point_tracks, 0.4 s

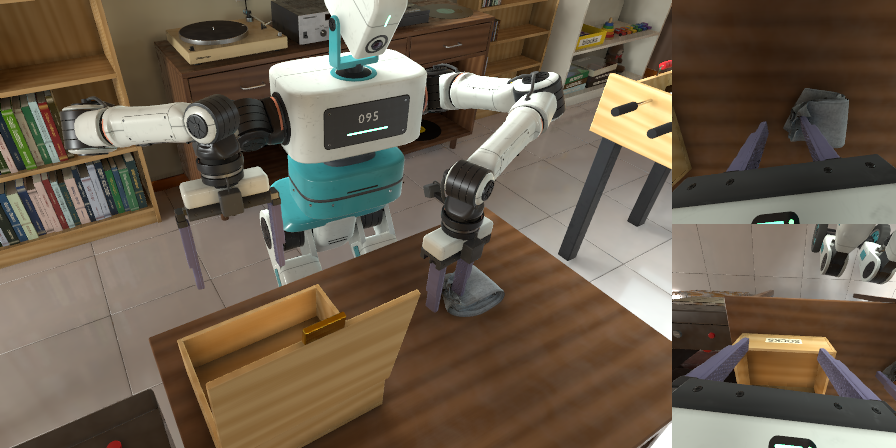R -162 75 820, 6 87 48, 91 -24 32, 128. L 211 138 928, 0 79 62, 81 -36 47, 60. Base. Camera 718, 0 -79 -62
0: (227.5, 204.2, 0.762)
1: (195.7, 279.6, 0.796)
2: (281.1, 255.8, 0.844)
10: (454.5, 247.5, 0.854)
11: (459.0, 286.0, 0.947)
12: (429.9, 303.9, 0.909)
base: (0.000, 0.000, 0.000)

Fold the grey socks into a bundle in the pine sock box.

0: (227.6, 204.2, 0.762)
1: (195.8, 279.6, 0.796)
2: (281.1, 255.7, 0.844)
10: (445.9, 243.6, 0.828)
11: (451.4, 283.7, 0.921)
12: (421.1, 302.0, 0.883)
